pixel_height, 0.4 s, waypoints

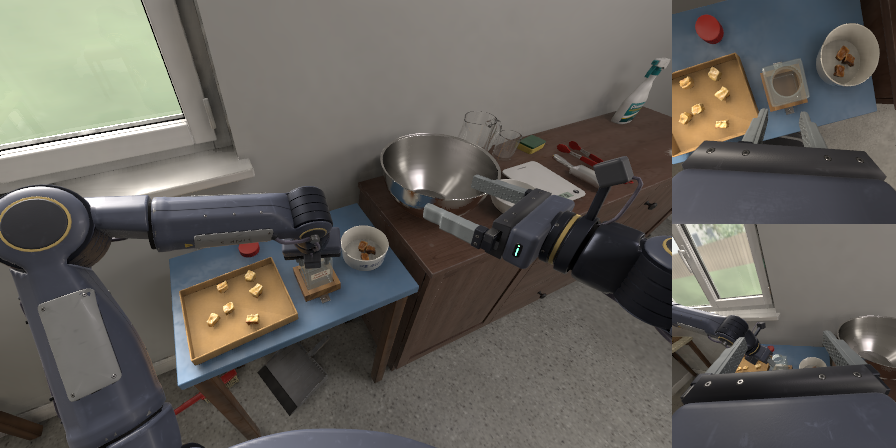R 174 279 332, -64 16 75, 76 8 64, 110. L -50 540 427, -2 94 33, 100 0 8, 45. Base. Camera 706, 0 71 71, 100 0 0

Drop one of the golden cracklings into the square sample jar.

R457196427500500500500 L259303084494499500500 B500500500
